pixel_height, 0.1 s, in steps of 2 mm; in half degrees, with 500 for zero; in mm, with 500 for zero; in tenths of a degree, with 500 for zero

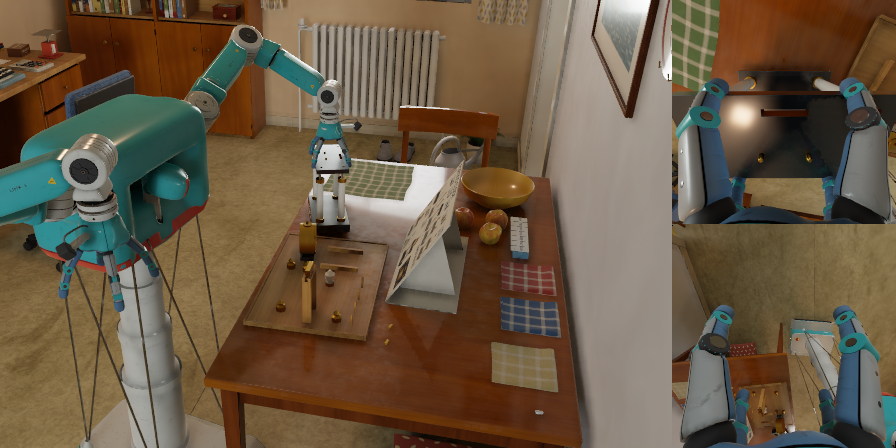R -361 639 960, -1 100 0, -45 -1 89, 126, tips 0 -73 123, 72 0 123, 0 72 123, -72 0 123. L -6 881 2038, 1 100 0, 78 -1 -63, 126, tips 0 77 120, 77 0 120, 0 -76 120, -75 0 120. Base. Camera 1847, 1 48 88, 100 -2 0

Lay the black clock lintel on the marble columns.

R109280604 L328157483500500500499t501467507i455508506m504533507r533508506
